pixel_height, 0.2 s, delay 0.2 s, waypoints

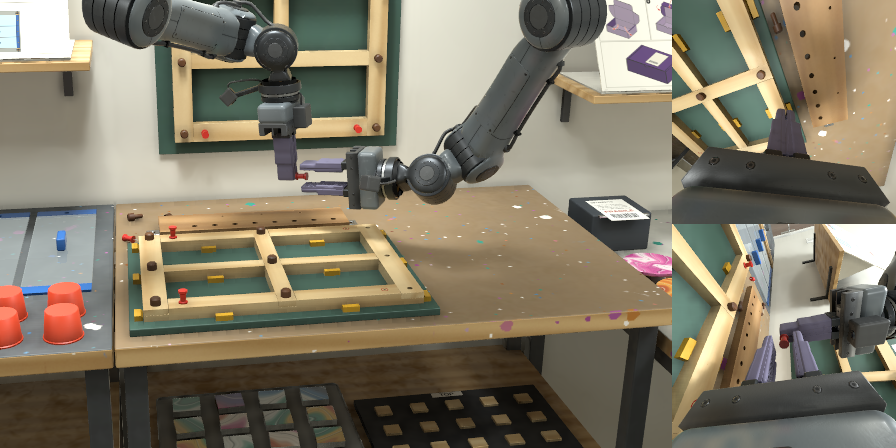R -36 485 1612, -95 8 31, -8 -100 2, 26. L -74 482 1623, 9 100 -3, 31 0 95, 1. Base. Camera 608, 1 33 94, 100 -2 0

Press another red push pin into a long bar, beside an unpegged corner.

R303175122499499499474 L287171126500500500499 B500500500
